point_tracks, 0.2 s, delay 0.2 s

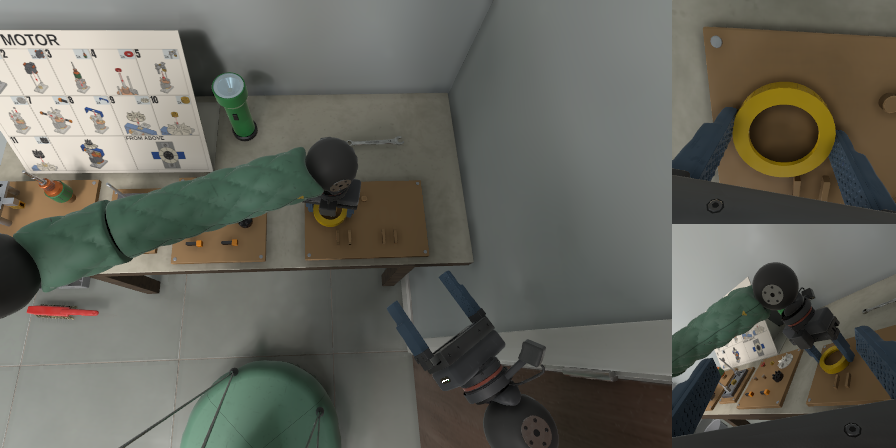R 131 105 551, -52 -79 32, 77 -28 57, 110. L -12 -34 812, -2 31 95, 99 14 -2, 74. Camera 789, 2 -31 -95
0: (475.0, 367.2, 0.512)
1: (393.1, 311.9, 0.514)
2: (449.0, 277.7, 0.587)
10: (330.0, 185.4, 0.698)
11: (350.6, 210.7, 0.811)
12: (308.3, 204.7, 0.813)

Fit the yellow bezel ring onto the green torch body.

0: (464.0, 353.8, 0.522)
1: (394.4, 293.2, 0.532)
2: (434.3, 270.4, 0.583)
10: (330.1, 180.6, 0.678)
11: (349.6, 207.2, 0.791)
12: (309.1, 201.4, 0.793)
